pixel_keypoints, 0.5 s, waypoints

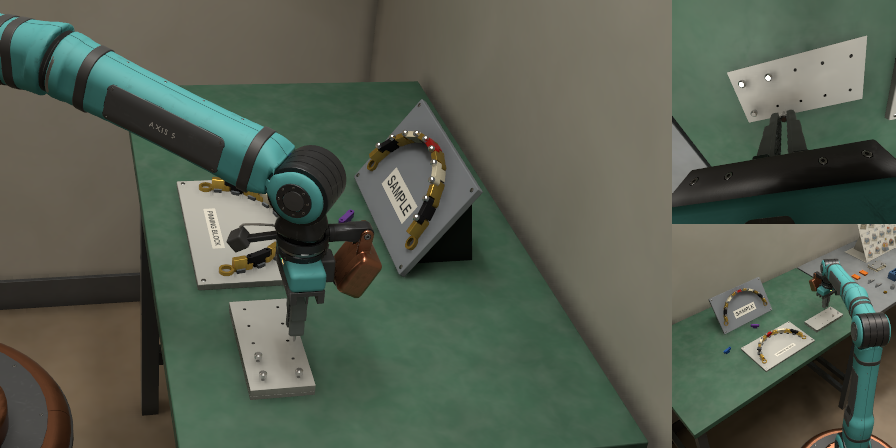R -57 138 1556, -9 84 54, -22 -54 81, 10. Camera 1027, 9 -84 -54

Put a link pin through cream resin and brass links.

R460406600456513599454501593
